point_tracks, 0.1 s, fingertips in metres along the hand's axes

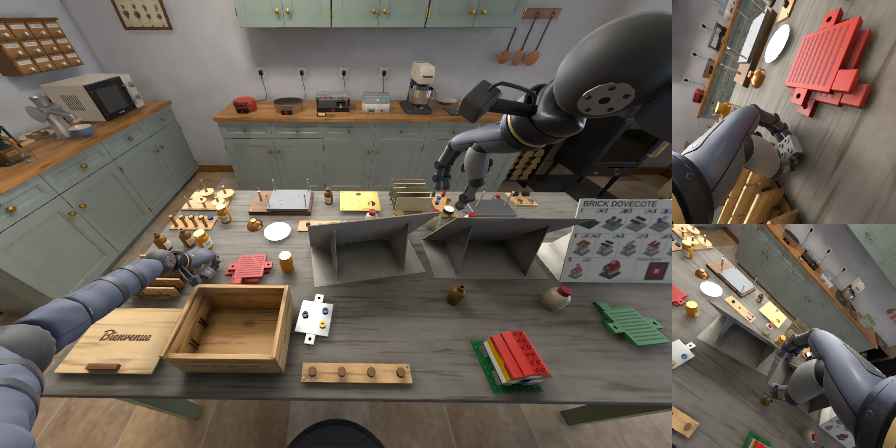R 205 -56 396, 0 74 68, -14 -67 73, 43, tips 15 18 124, 24 76 126, 6 76 126, -10 40 66, -22 39 60. L -470 173 827, -23 63 74, -46 60 -65, 29, tips 15 -23 124, 24 -67 126, 7 -67 125, -10 -40 66, -21 -39 60. Base. Head 0 43. Camera 711, 0 -73 -68
0: (481.0, 120.4, 0.315)
1: (460.5, 202.1, 0.373)
2: (442.0, 181.7, 0.419)
3 thumb: (0.015, 0.018, 0.124)
4 index: (0.024, 0.076, 0.126)
5 middle: (0.006, 0.076, 0.126)
6 ring: (-0.010, 0.040, 0.066)
7 little: (-0.022, 0.039, 0.060)
10: (200.7, 252.7, 0.738)
11: (202.0, 274.9, 0.811)
12: (213.1, 265.1, 0.843)
13 thumb: (0.015, -0.023, 0.124)
14 index: (0.024, -0.067, 0.126)
15 middle: (0.007, -0.067, 0.125)
16 ring: (-0.010, -0.040, 0.066)
17 little: (-0.021, -0.039, 0.060)
base: (0.000, 0.000, 0.000)
head: (0.000, 0.751)

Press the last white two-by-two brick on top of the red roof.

0: (480.8, 120.4, 0.315)
1: (460.4, 202.0, 0.374)
2: (442.0, 181.7, 0.420)
4 index: (0.024, 0.075, 0.125)
7 little: (-0.021, 0.039, 0.060)
10: (200.5, 252.4, 0.737)
11: (204.1, 272.7, 0.817)
12: (210.8, 266.7, 0.836)
13 thumb: (0.017, -0.042, 0.120)
14 index: (0.023, -0.059, 0.124)
15 middle: (0.006, -0.059, 0.122)
16 ring: (-0.010, -0.040, 0.064)
17 little: (-0.021, -0.039, 0.058)
head: (0.002, 0.751)
